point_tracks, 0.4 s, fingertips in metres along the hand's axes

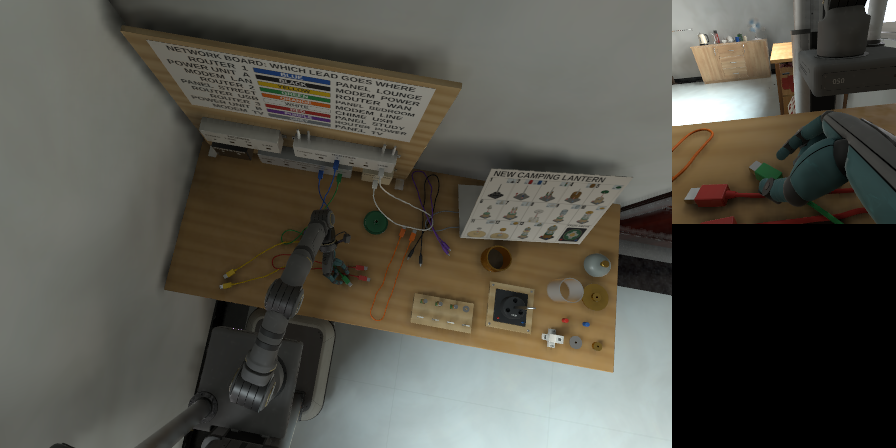R 24 177 1320, 63 54 56, -55 81 -17, 15, tips 13 20 105, 13 59 105, 5 36 62. Base. Camera 1356, 1 -19 -98
0: (318.7, 258.1, 1.253)
1: (344.9, 271.5, 1.323)
2: (339.2, 280.3, 1.317)
3 thumb: (0.013, 0.020, 0.105)
4 index: (0.013, 0.059, 0.105)
5 middle: (0.005, 0.036, 0.062)
base: (0.000, 0.000, 0.000)

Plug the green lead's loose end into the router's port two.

0: (321.4, 260.0, 1.268)
1: (347.2, 273.1, 1.338)
2: (341.5, 281.7, 1.332)
3 thumb: (0.013, 0.021, 0.105)
